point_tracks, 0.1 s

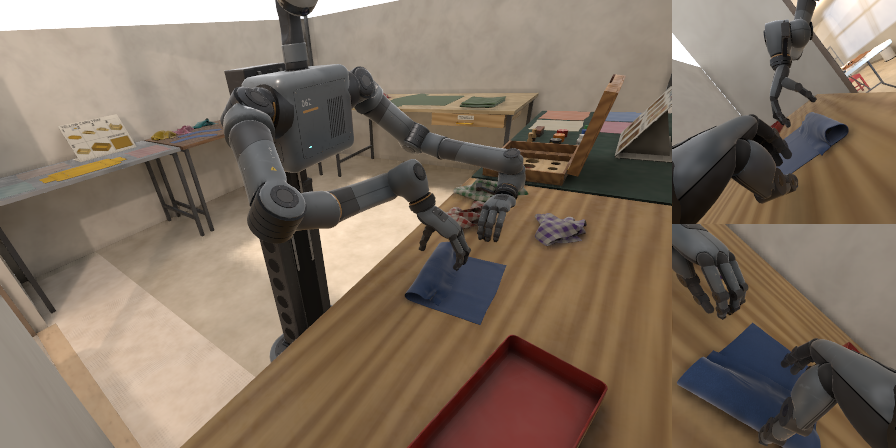R 273 74 867, 2 85 53, 82 29 -49, 85, tips 17 -4 124, 28 97 125, 6 98 125, -17 97 121. L 432 34 965, -22 97 4, 54 9 84, 22, tips 17 -28 124, 25 -66 124, 6 -66 125, -14 -67 121. Base. Camera 1379, -11 -88 -47
0: (447.5, 211.5, 0.803)
1: (421.2, 245.0, 0.893)
2: (460.6, 258.4, 0.841)
3: (0.017, -0.004, 0.124)
4: (0.028, 0.097, 0.125)
5: (0.006, 0.098, 0.125)
6: (-0.017, 0.097, 0.121)
10: (494.5, 194.0, 0.960)
11: (485.9, 235.1, 0.982)
12: (483.4, 234.2, 0.947)
13: (0.017, -0.028, 0.124)
14: (0.025, -0.066, 0.124)
15: (0.006, -0.066, 0.125)
16: (-0.014, -0.067, 0.121)
base: (0.000, 0.000, 0.000)

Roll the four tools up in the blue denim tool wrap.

0: (440.5, 210.8, 0.813)
1: (419.6, 247.1, 0.899)
2: (459.0, 256.9, 0.841)
4: (0.028, 0.098, 0.125)
10: (494.5, 194.0, 0.960)
11: (485.8, 235.1, 0.983)
12: (483.4, 234.2, 0.947)
14: (0.026, -0.067, 0.125)
15: (0.006, -0.067, 0.125)
16: (-0.015, -0.067, 0.121)
